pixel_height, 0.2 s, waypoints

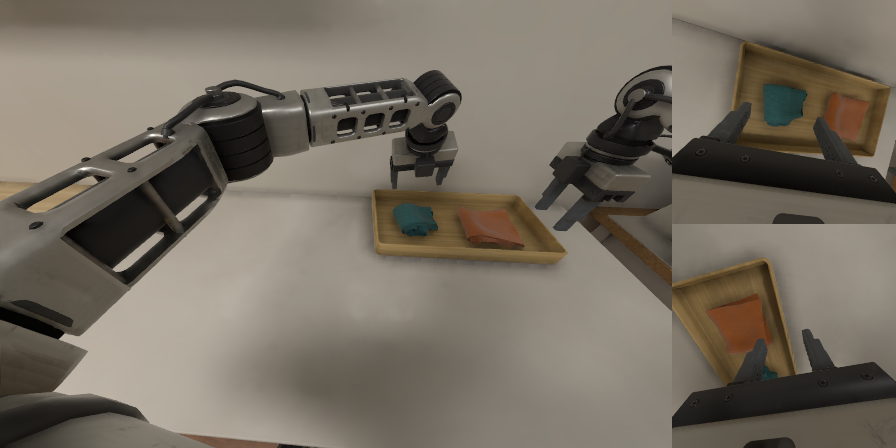R 423 287 328, 0 100 1, -7 1 -100, 50. L 187 287 445, 21 91 37, 98 -18 -10, 88. Base. Camera 450, 0 69 72, 100 0 0

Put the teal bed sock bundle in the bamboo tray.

R552213163 L416182172494500507500 B500500500
